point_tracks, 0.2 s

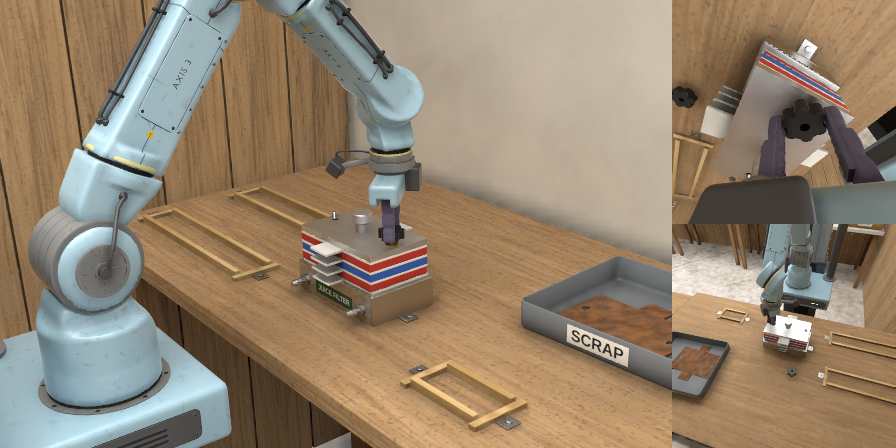R 87 1 1416, 5 94 34, -22 35 -91, 35. Base. Camera 634, -5 -94 -35
0: (390.0, 147.3, 1.374)
1: (395.4, 217.4, 1.441)
2: (389.5, 230.0, 1.391)
base: (0.000, 0.000, 0.000)

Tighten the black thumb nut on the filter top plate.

0: (394.2, 148.2, 1.369)
1: (401.2, 222.5, 1.418)
2: (393.1, 226.5, 1.404)
